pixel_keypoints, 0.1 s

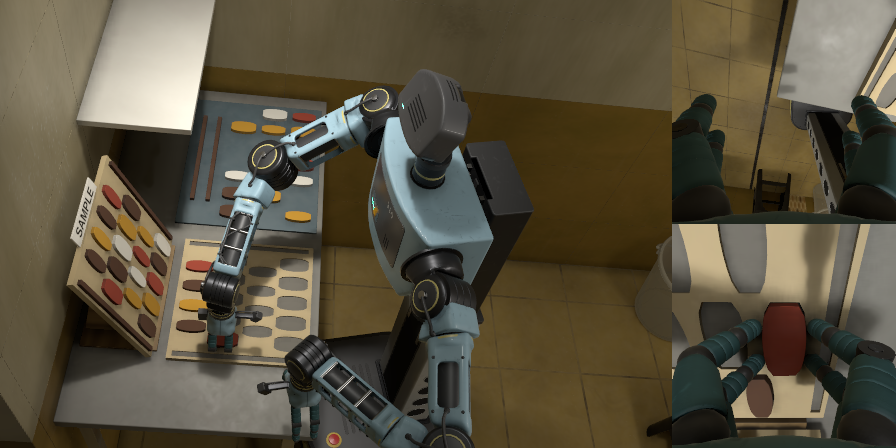R -271 270 1752, -11 58 80, -1 81 -59, 38, tips 19 -27 131, 19 28 131, -19 28 131, -19 -27 131. L -76 375 1526, -12 58 81, -20 -81 55, 112, tips 19 66 131, 19 -66 131, -19 -66 131, -19 66 131. Base. Camera 1628, 11 -58 -81

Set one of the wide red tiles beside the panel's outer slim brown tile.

R386622493388641494385678492t500497500i500502500m500502500r500497500 L467732500458724500468813500 B500500500
